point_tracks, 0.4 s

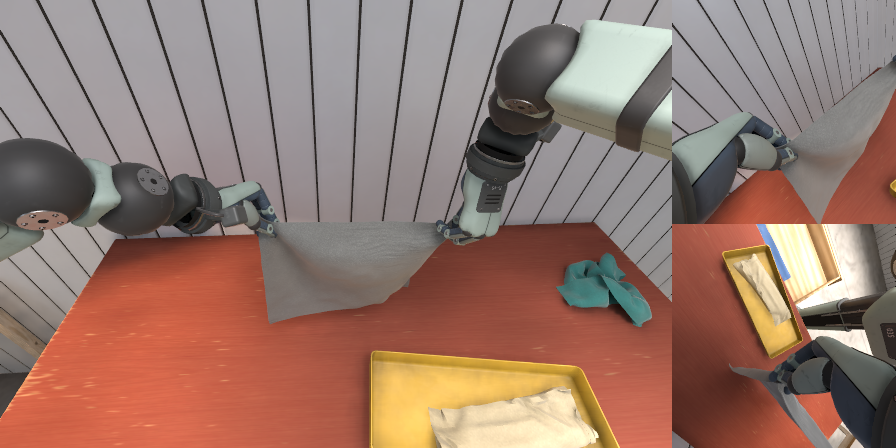R 181 0 494, -22 21 95, 7 98 -20, 0, tips 11 45 101, 17 36 103, 3 45 106, -11 38 102. L -95 9 483, 43 62 66, -14 77 -63, 0, tips 12 -37 104, 18 -42 105, 3 -39 106, -11 -38 102. Base. Head -3 42. Camera 1541, 0 -74 -67
0: (511.4, 201.6, 0.380)
1: (452.6, 216.6, 0.496)
2: (454.5, 229.3, 0.492)
3: (0.011, 0.045, 0.101)
4: (0.017, 0.036, 0.103)
5: (0.003, 0.045, 0.106)
6: (-0.011, 0.038, 0.102)
10: (217.6, 170.5, 0.404)
11: (269.6, 234.0, 0.476)
12: (273.1, 223.6, 0.489)
13: (0.012, -0.037, 0.104)
14: (0.018, -0.042, 0.105)
15: (0.003, -0.039, 0.106)
16: (-0.011, -0.038, 0.102)
base: (0.000, 0.000, 0.000)
head: (-0.054, 0.732)

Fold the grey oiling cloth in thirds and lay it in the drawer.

0: (511.5, 201.9, 0.380)
1: (452.7, 216.7, 0.496)
2: (454.5, 229.5, 0.492)
3: (0.018, 0.072, 0.080)
4: (0.015, 0.017, 0.091)
5: (0.004, 0.031, 0.099)
6: (-0.011, 0.039, 0.102)
10: (217.7, 170.6, 0.404)
11: (269.5, 234.1, 0.476)
12: (273.1, 223.7, 0.489)
13: (0.019, -0.075, 0.077)
14: (0.014, -0.017, 0.092)
15: (0.005, -0.026, 0.097)
16: (-0.011, -0.039, 0.102)
base: (-0.095, 0.000, 0.000)
head: (-0.055, 0.732)
